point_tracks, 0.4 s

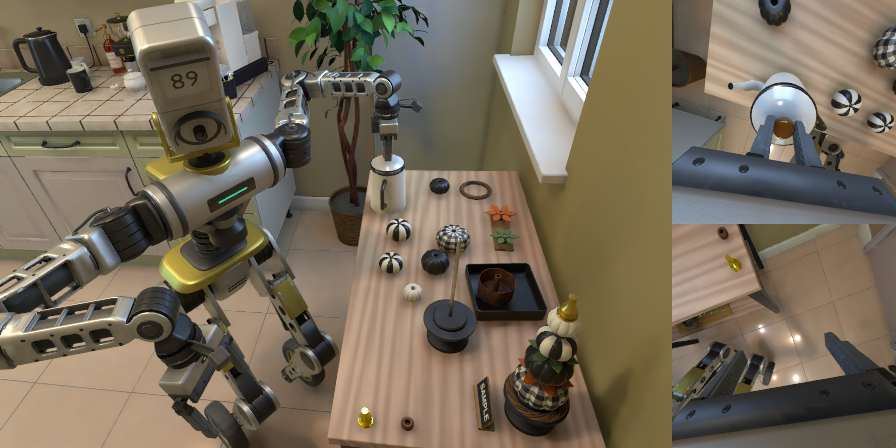R -183 290 733, 36 77 52, -27 62 -74, 108. L 151 -205 1280, 8 78 62, -1 62 -78, 26. Base. Camera 831, -8 -78 -62
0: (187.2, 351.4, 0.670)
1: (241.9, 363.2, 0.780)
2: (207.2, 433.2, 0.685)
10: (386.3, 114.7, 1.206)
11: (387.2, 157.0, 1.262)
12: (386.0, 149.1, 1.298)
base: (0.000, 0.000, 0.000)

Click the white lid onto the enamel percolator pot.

10: (386.5, 118.0, 1.212)
11: (387.0, 157.6, 1.279)
12: (386.5, 154.1, 1.294)
